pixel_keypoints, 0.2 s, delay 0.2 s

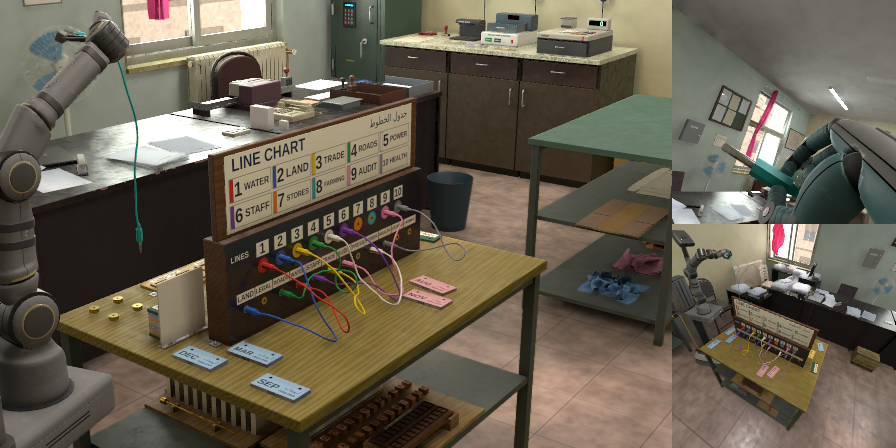R -510 -382 1899, -49 29 82, 17 -89 42, 2, tips 15 28 90, 15 49 91, 6 37 53. Base. Camera 942, -1 -95 -32

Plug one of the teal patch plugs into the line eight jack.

R271183500254229501257220500t503525483i506476479m500500500 B446389578
